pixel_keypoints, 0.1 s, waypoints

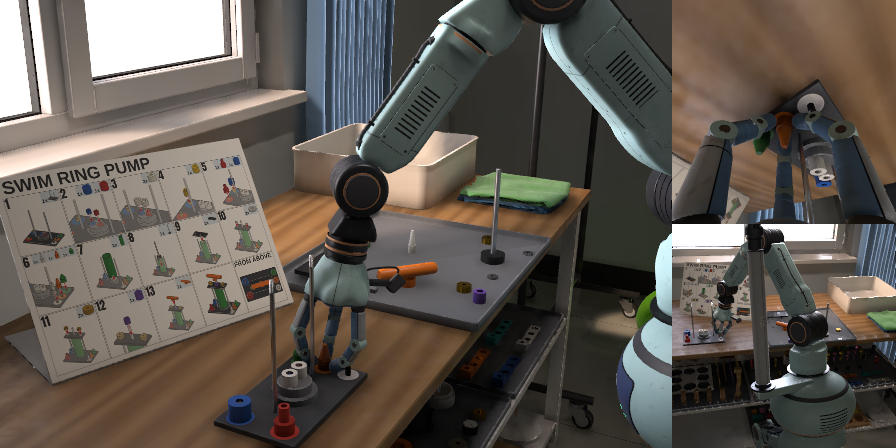R -16 188 1113, -18 95 24, -12 22 -97, 22, tips 0 -19 146, 17 10 146, -15 9 146. Base. Camera 565, 0 -95 -32

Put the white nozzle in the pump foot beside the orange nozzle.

R503578500490687502486706498t500500500i501500500m497501500 B500500500
